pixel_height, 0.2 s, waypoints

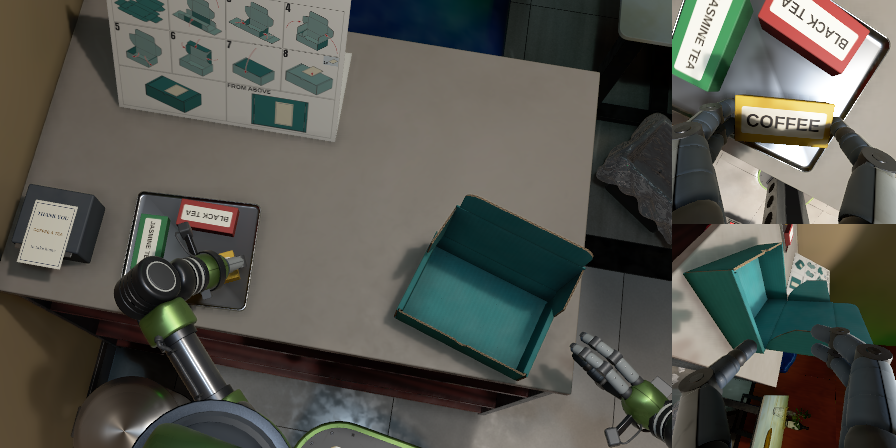R 394 1224 166, -67 25 70, -22 -97 13, 60, tips 0 -39 145, 12 38 146, -12 38 147. L -219 1325 322, -8 96 26, 96 0 28, 100, tips 0 58 146, 12 -58 147, -12 -58 147. Base. Camera 1365, 0 96 29, 100 0 0

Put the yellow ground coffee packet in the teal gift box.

R582352141500500500501t500500500i500500500m500500500 L229269057498511499485t500492501i500507501m500507501 B500500500
